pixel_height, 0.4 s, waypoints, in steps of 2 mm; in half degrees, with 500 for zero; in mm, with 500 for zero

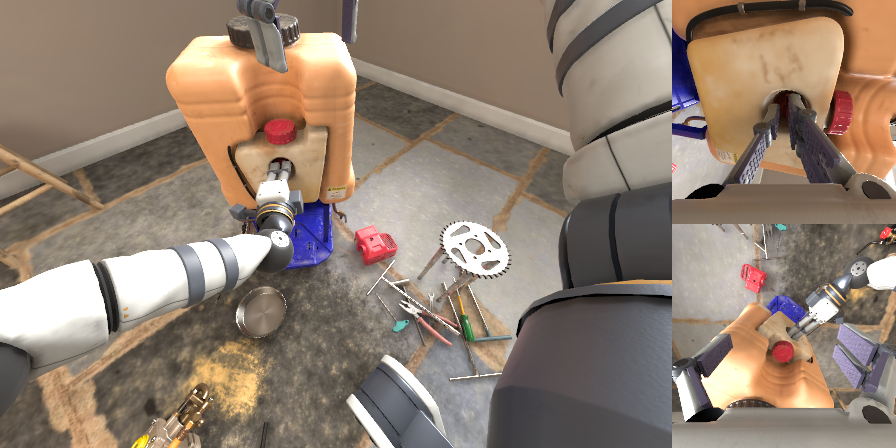R -29 104 354, 0 100 0, -70 0 -71, 120. L -123 341 397, -10 17 98, -9 -98 16, 12. Camera 746, 0 81 59, 100 0 0

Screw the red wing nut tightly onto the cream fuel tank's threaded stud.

R313053321 L280170204521498486501
